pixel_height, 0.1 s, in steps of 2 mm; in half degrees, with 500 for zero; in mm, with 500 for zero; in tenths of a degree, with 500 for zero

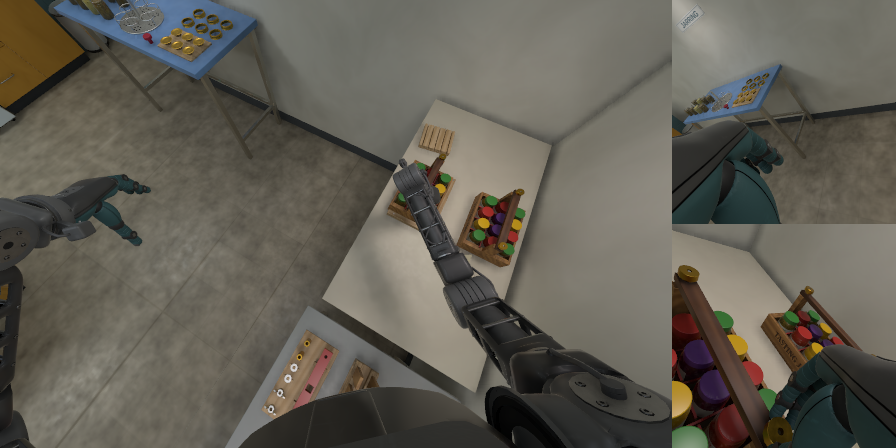R 314 765 360, -1 100 0, 100 1 2, 19, tips 14 28 124, 24 62 126, 6 62 124, -10 43 56. L -411 432 178, 0 100 0, 18 0 -98, 96, tips 15 12 123, 21 -106 124, 4 -106 125, -13 -107 122. Base. Camera 1722, 0 94 34, 100 0 0

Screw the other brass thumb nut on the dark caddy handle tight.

R419202478499491500501t500498500i499502500m500502500r500499500 L138213645
